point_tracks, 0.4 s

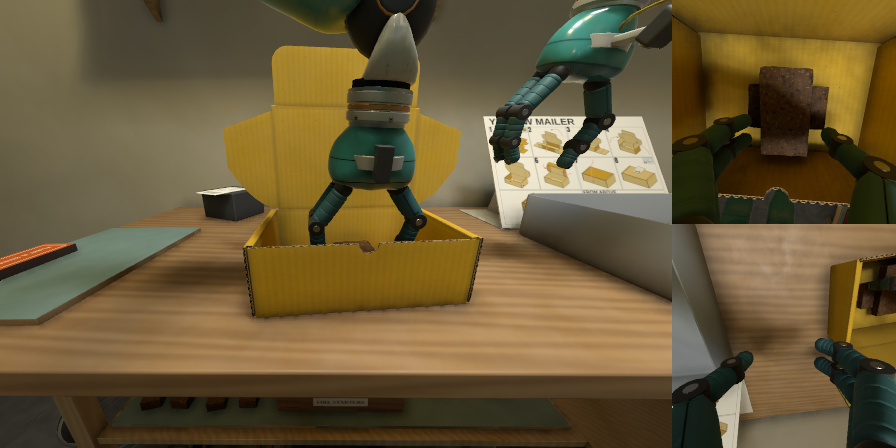R 277 -96 307, -10 90 43, -99 -9 -5, 67, tips 0 -43 145, 12 42 147, -12 42 147. L 32 37 280, -5 90 43, 99 -1 12, 76, tips 0 50 145, 12 -43 147, -12 -44 147. Base. Head 0 17. Camera 169, 0 -96 -30
0: (588.1, 44.4, 0.256)
1: (567.1, 156.1, 0.309)
2: (506.5, 149.3, 0.305)
3: (0.000, -0.043, 0.145)
4: (0.012, 0.042, 0.147)
5: (-0.012, 0.042, 0.147)
10: (371.9, 153.2, 0.229)
11: (397.7, 251.8, 0.286)
12: (322.2, 253.4, 0.274)
13: (0.000, 0.050, 0.145)
14: (0.012, -0.043, 0.147)
15: (-0.012, -0.044, 0.147)
base: (0.000, 0.000, 0.000)
head: (-0.002, 0.300)

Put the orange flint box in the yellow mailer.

0: (588.1, 44.3, 0.256)
1: (567.3, 156.1, 0.309)
2: (506.3, 149.3, 0.305)
3: (0.000, -0.043, 0.146)
10: (375.5, 69.5, 0.207)
11: (401.0, 194.4, 0.264)
12: (322.5, 193.6, 0.253)
13: (0.000, 0.045, 0.145)
